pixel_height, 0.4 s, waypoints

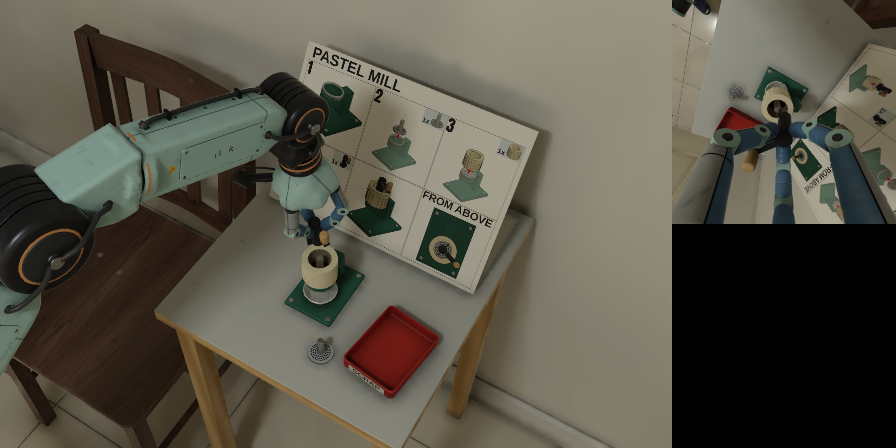R -31 931 737, 10 99 7, 53 -11 84, 15, tips 0 -15 145, 13 8 146, -14 7 145. Base. Camera 1128, 0 79 62, 100 0 0

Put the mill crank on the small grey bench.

R301211202526529486485t500504498i493496496m508496496 B499500500
